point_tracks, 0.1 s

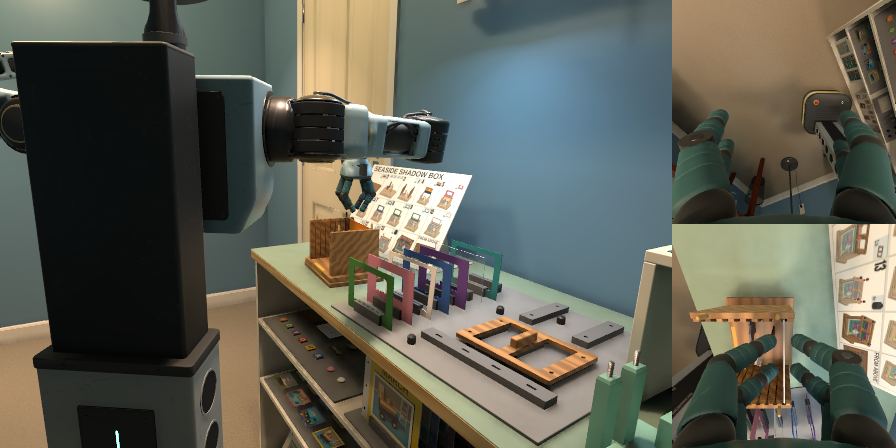R 53 -51 1199, -3 97 25, 92 -7 38, 14, tips 19 -15 131, 19 15 131, -19 15 131, -19 -14 131. L -663 -172 1064, -2 98 21, 100 3 -7, 112, tips 19 66 131, 19 -66 131, -19 -66 131, -19 66 131. Base. Camera 1203, 2 -98 -21
0: (355.7, 161.6, 1.168)
1: (348.4, 205.1, 1.192)
2: (359.4, 204.4, 1.205)
3: (0.019, -0.015, 0.131)
4: (0.019, 0.015, 0.131)
5: (-0.019, 0.015, 0.131)
6: (-0.019, -0.014, 0.131)
10: (61.3, 103.1, 1.039)
11: (92.5, 153.9, 1.060)
12: (41.8, 152.8, 1.069)
13: (0.019, 0.066, 0.131)
14: (0.019, -0.066, 0.131)
15: (-0.019, -0.066, 0.131)
16: (-0.019, 0.066, 0.131)
base: (0.000, 0.000, 0.000)

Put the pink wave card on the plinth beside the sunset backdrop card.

0: (356.0, 161.7, 1.168)
1: (348.8, 205.2, 1.192)
2: (359.7, 204.5, 1.205)
6: (-0.019, -0.015, 0.131)
10: (61.7, 102.9, 1.039)
11: (92.9, 153.7, 1.059)
12: (42.2, 152.6, 1.069)
base: (0.000, 0.003, -0.007)
